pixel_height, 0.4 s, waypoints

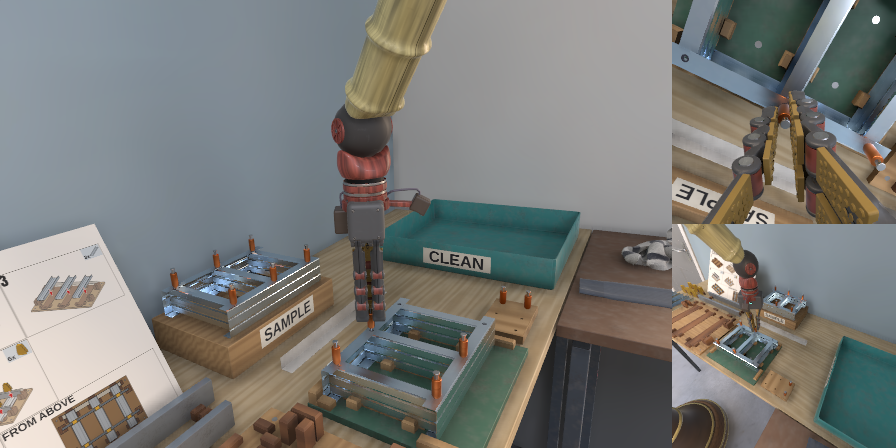R 32 340 645, 0 100 -1, -7 -1 -100, 9. Base. Camera 431, -2 30 96, 100 7 0

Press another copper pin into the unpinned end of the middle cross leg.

R371317073500500500491
